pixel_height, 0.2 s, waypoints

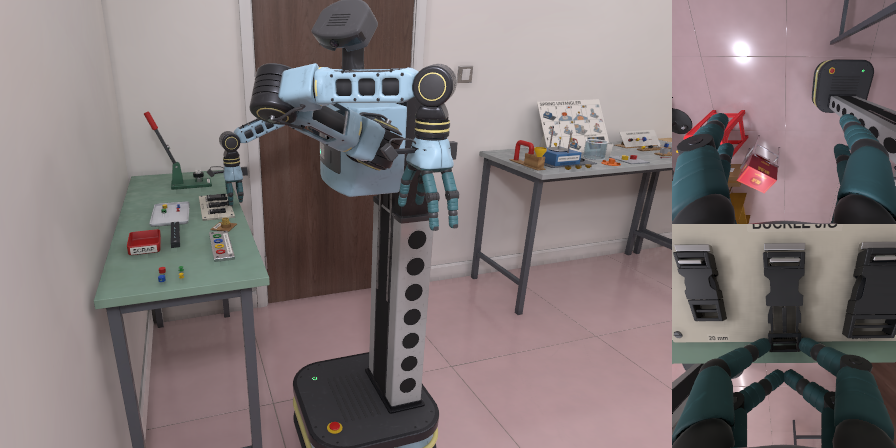R -373 566 1733, 2 100 0, -30 0 96, 27, tips 18 -21 131, 19 23 131, -19 6 126, -19 -7 126. L 166 294 845, 0 100 0, -29 0 96, 112, tips 19 66 131, 19 -66 131, -19 -66 131, -19 66 131. Base. Camera 590, 0 36 93, 100 0 0

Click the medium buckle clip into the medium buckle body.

R231200024500500500485t500513496i500479493m500496498r500504498 L425209296 B500500500
